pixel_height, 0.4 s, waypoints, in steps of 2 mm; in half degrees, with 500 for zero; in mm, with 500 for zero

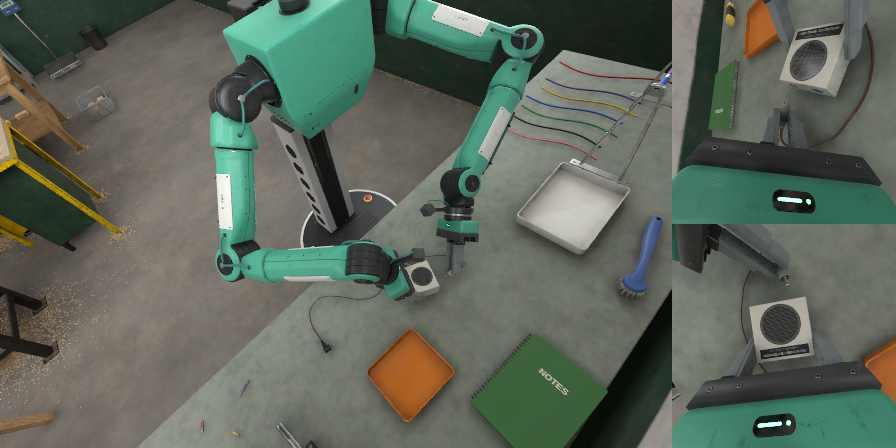R 38 758 323, 47 87 13, 26 0 -97, 75. L 142 748 345, -17 61 -77, -34 70 63, 12. Camera 1646, -17 81 56, 98 21 0

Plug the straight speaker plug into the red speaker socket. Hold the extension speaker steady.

R411281444500500499490 L452272446490523496488
